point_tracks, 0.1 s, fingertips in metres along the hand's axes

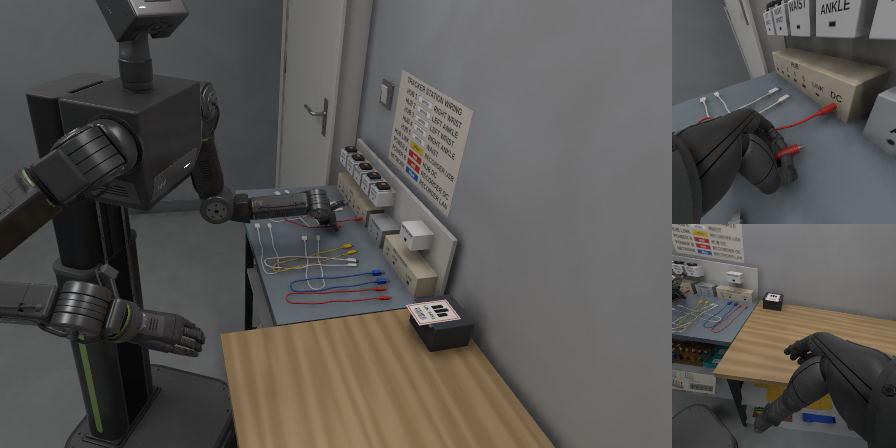R -297 201 896, -11 47 88, 99 6 10, 81, tips 13 -10 103, 18 89 104, 3 90 105, -11 90 102, -24 88 86. L 1 13 1660, 38 74 55, 22 50 -84, 1, tips 15 -28 90, 16 -46 91, 6 -38 53, -9 -35 47, -18 -35 43. Base. Camera 843, 10 -86 -49
0: (157.6, 313.9, 0.790)
1: (142.4, 333.0, 0.891)
2: (199.3, 335.2, 0.900)
3 thumb: (0.013, -0.010, 0.103)
4 index: (0.018, 0.089, 0.104)
5 middle: (0.003, 0.090, 0.105)
6 ring: (-0.011, 0.090, 0.102)
7 little: (-0.024, 0.088, 0.086)
10: (321.1, 199.4, 1.595)
11: (336.1, 228.5, 1.651)
12: (334.7, 225.3, 1.669)
13 thumb: (0.015, -0.028, 0.090)
14 index: (0.016, -0.046, 0.091)
15 middle: (0.006, -0.038, 0.053)
16 ring: (-0.009, -0.035, 0.047)
17 little: (-0.018, -0.035, 0.043)
base: (0.000, 0.000, 0.000)

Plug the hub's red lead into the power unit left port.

0: (157.5, 314.0, 0.790)
1: (142.3, 333.1, 0.891)
2: (199.2, 335.3, 0.900)
10: (329.6, 197.3, 1.563)
11: (344.4, 226.6, 1.622)
12: (342.8, 223.6, 1.639)
13 thumb: (0.016, -0.036, 0.086)
14 index: (0.017, -0.038, 0.087)
15 middle: (0.005, -0.038, 0.053)
16 ring: (-0.009, -0.036, 0.047)
